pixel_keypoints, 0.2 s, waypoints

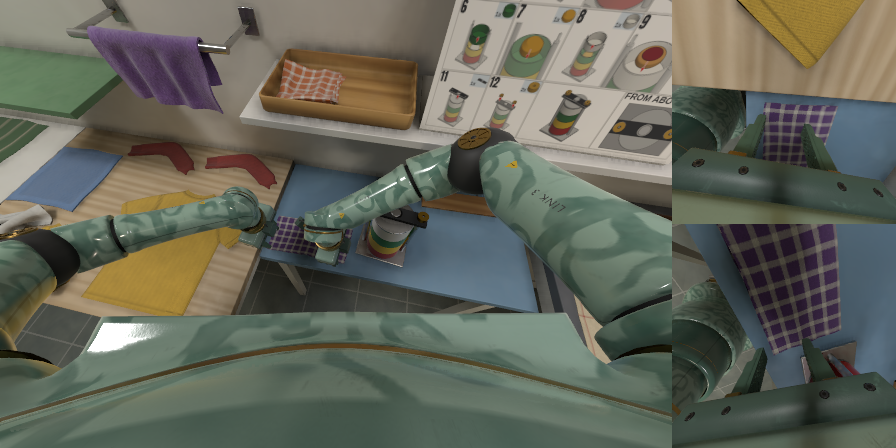R 5 81 655, 15 37 92, 29 -90 32, 50. L -198 38 680, 7 35 94, 30 -90 31, 50. Base. Camera 662, 0 -48 -88

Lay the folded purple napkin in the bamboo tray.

R488520480489554489501522482 L424475508445492500433516502 B500500501
